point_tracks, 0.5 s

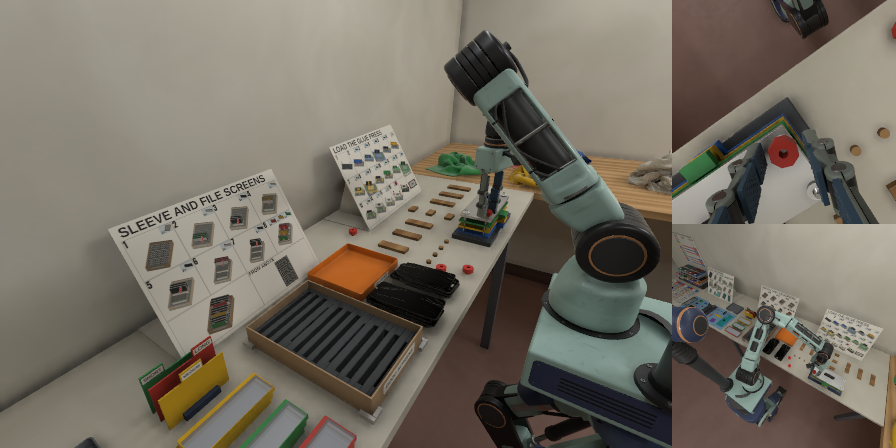R 440 -46 1026, 5 90 44, -83 29 -48, 38. Base. Camera 1360, -5 -90 -44
0: (492.6, 167.1, 0.973)
1: (492.9, 204.5, 1.040)
2: (480.4, 209.8, 1.012)
base: (0.000, 0.000, 0.000)

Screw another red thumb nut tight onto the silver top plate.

0: (492.9, 160.0, 0.965)
1: (492.8, 198.0, 1.033)
2: (481.0, 203.5, 1.003)
